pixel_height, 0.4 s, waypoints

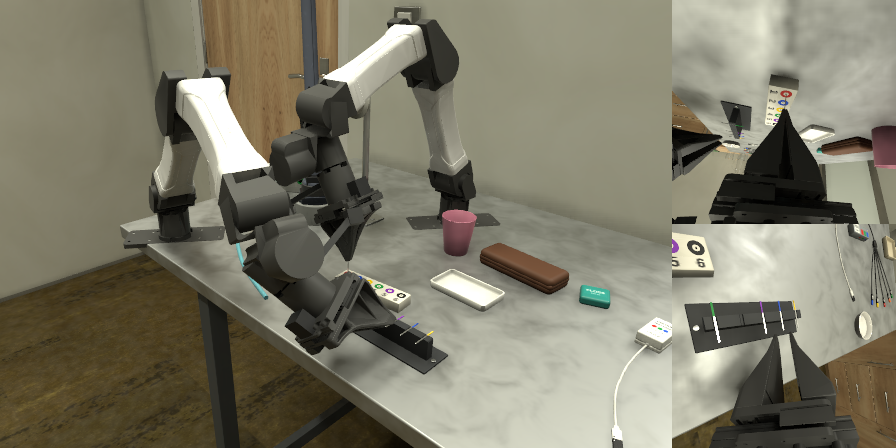R 66 393 578, 74 67 -5, 54 -64 -55, 15. L 19 399 775, 37 87 -32, 65 0 76, 0. Camera 453, 0 40 91, 100 0 0

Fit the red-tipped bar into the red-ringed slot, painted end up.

R383317060500500500499 L345254052501500501500
